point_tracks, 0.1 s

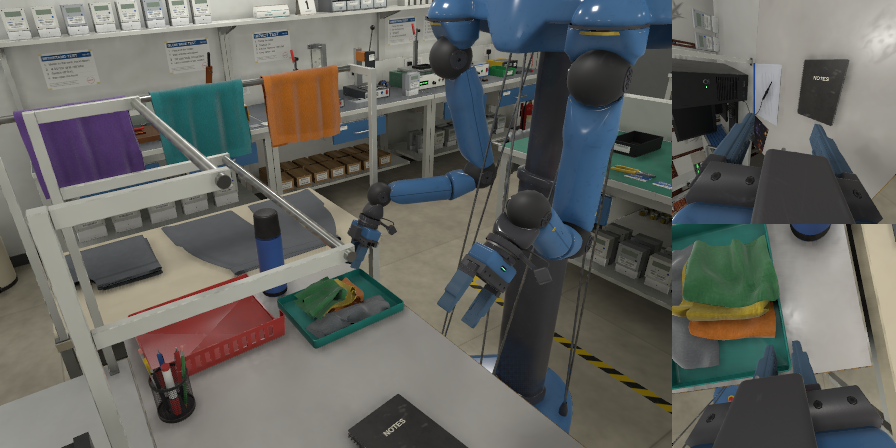R 51 117 1494, -36 92 19, -52 -36 78, 24. L 224 159 886, -57 82 0, 64 44 63, 80. Base. Camera 834, -5 -89 -45
0: (365.9, 225.5, 1.471)
1: (355.5, 264.3, 1.476)
2: (347.7, 258.2, 1.511)
10: (495.5, 256.2, 0.886)
11: (470.9, 319.2, 0.917)
12: (444.4, 301.2, 0.854)
base: (0.000, 0.000, 0.000)

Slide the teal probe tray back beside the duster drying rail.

0: (365.9, 225.5, 1.471)
1: (355.5, 264.3, 1.476)
2: (347.7, 258.3, 1.511)
10: (494.9, 260.3, 0.889)
11: (470.4, 322.8, 0.921)
12: (444.1, 305.2, 0.858)
